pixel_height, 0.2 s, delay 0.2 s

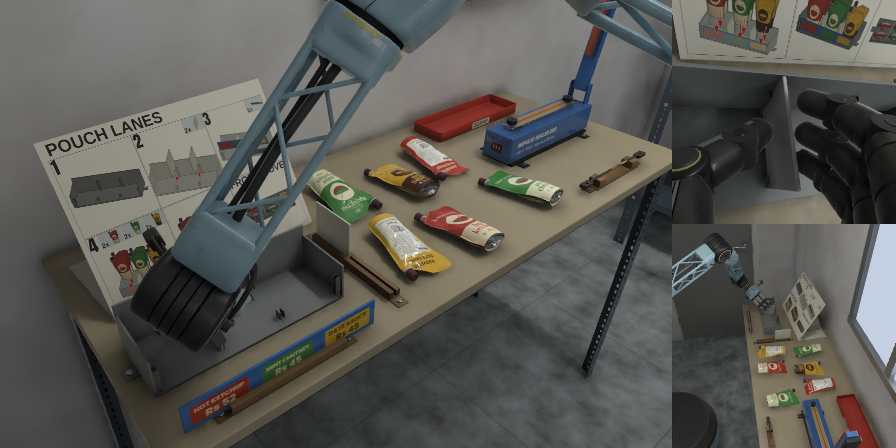R -199 557 622, -19 66 73, 83 -29 47, 18, tips 0 -22 176, 30 19 178, 0 20 178, -30 19 178. Base. Camera 642, 0 56 83, 100 0 0

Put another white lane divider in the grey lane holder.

R198274127500499501506t500496500i500504500m500504500r500504500
